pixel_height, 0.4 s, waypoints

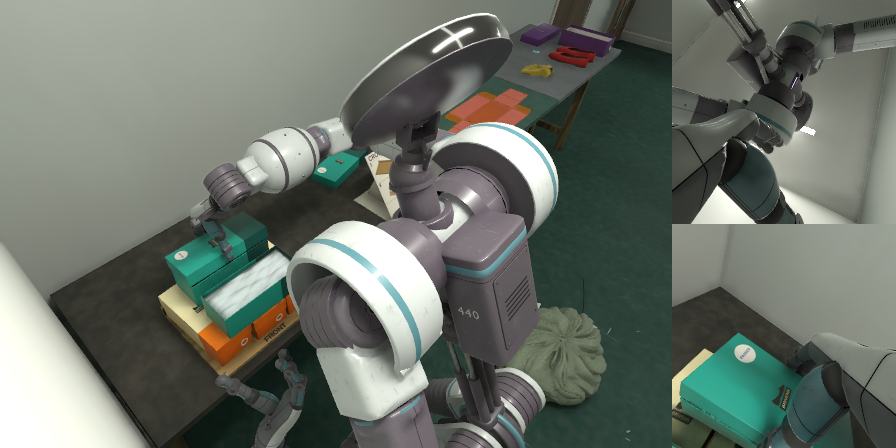R -318 885 839, 10 99 -6, -73 11 68, 104, tips 26 -1 155, 30 124 154, 5 123 155. L -152 795 421, -51 -82 27, -85 52 -3, 119, tips 21 14 152, 30 -130 154, 6 -130 154. Base. Camera 1100, 0 70 72, 100 0 0

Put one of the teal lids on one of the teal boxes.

R218246208506500507485t500514501i500491502m500493500 L253371306500501498500t500500500i500500500m500500500 B500500500
